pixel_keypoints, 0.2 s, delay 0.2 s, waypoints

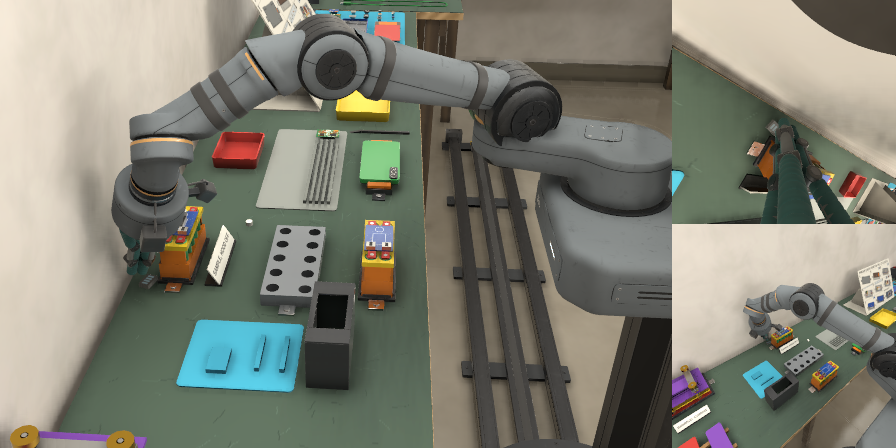R -309 64 1237, -29 57 76, -91 -41 -5, 3. Base. Camera 762, 0 -84 -54

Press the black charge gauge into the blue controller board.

R311500508311570507294559507 B500500500
